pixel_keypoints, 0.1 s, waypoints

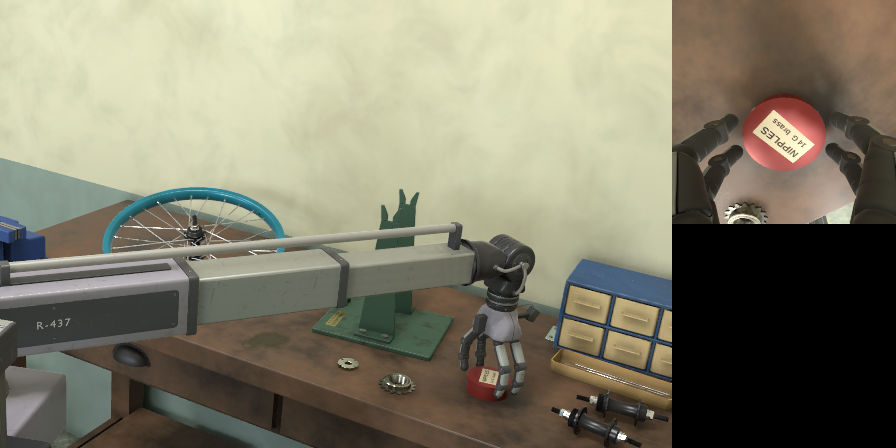R 294 292 1689, -9 94 33, 46 33 -82, 90, tips 18 -53 146, 18 53 147, -18 53 146, -18 -53 146. Camera 831, 10 -94 -33

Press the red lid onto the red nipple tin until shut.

R660641500637708495666742505t500512500i500488500m500488500r500512500
